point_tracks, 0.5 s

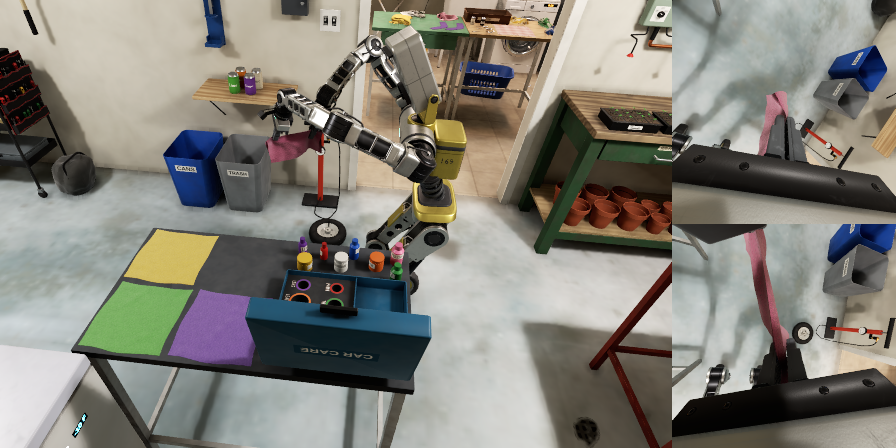R -102 -366 1675, -32 52 79, -23 -86 46, 10. L -242 -349 1639, -32 51 80, -23 -86 45, 2. Base. Camera 1040, 4 -76 -65
0: (318.5, 111.9, 1.580)
1: (310.7, 136.2, 1.669)
2: (309.2, 130.7, 1.682)
10: (281.1, 114.0, 1.543)
11: (274.1, 133.6, 1.644)
12: (275.0, 137.8, 1.634)
base: (0.000, 0.000, 0.000)

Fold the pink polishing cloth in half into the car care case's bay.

0: (318.5, 112.0, 1.580)
1: (310.6, 135.8, 1.669)
2: (309.3, 131.2, 1.681)
10: (280.7, 114.1, 1.543)
11: (273.6, 133.9, 1.643)
12: (274.5, 137.7, 1.634)
base: (-0.055, 0.000, -0.001)
